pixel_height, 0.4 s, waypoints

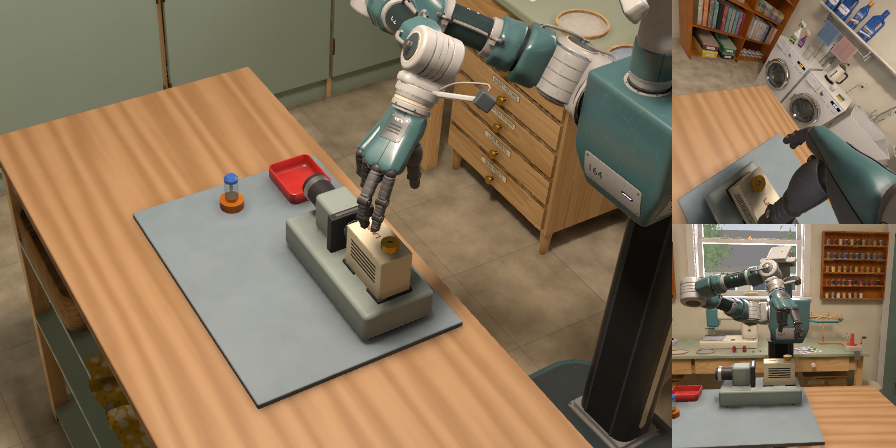R 113 1051 1273, 0 100 0, -59 0 -81, 96, tips 15 -12 123, 24 105 124, 6 106 125, -10 40 66, -21 39 60. Base. Camera 1304, 2 65 76, 100 -3 0

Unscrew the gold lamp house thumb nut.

R392207241500500500485t500512501i500484501m500488500r500500500l500500500 B500500500
